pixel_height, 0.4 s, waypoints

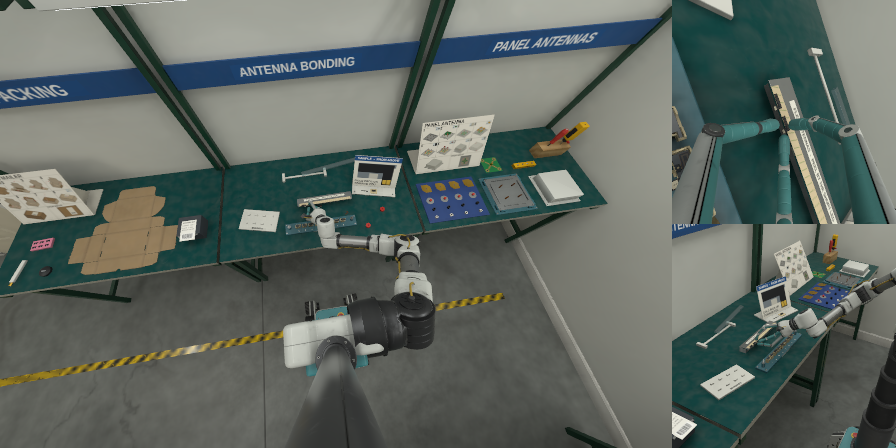R -146 1115 618, -34 62 71, 65 -40 65, 15, tips 0 -14 199, 12 7 199, -12 7 199. Base. Camera 1160, 0 91 41, 100 0 0

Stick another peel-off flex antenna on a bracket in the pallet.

R310206032501500501501t500500500i500500500m500500500 B500500500
